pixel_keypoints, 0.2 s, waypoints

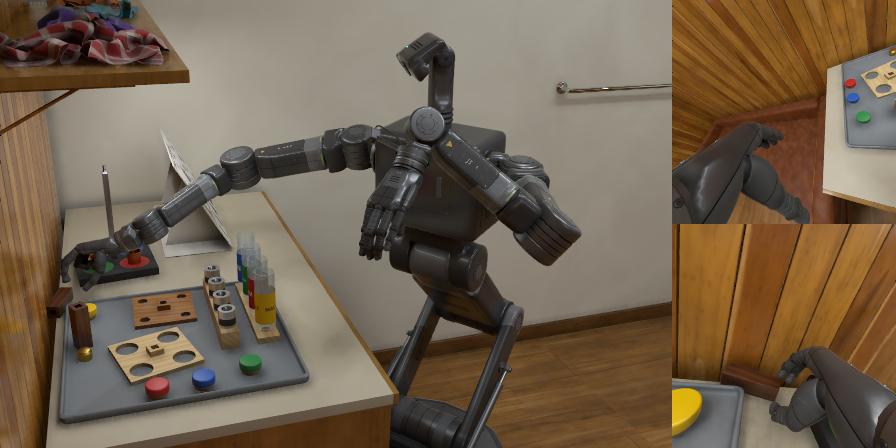R -635 142 1744, -41 91 1, -91 -41 -6, 36, tips 15 22 124, 24 73 125, 6 73 125, -10 40 65, -21 39 59. L 88 31 1327, -1 92 38, 59 -30 75, 96, tips 15 12 123, 21 -106 124, 4 -106 125, -13 -107 122, -28 -104 102. Base. Camera 1665, 1 -93 -38

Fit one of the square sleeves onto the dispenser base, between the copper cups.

R245519486244594494218583491t500497500i500501500m500501500r500500501l500500501 L548432500562509500529538500 B500500500
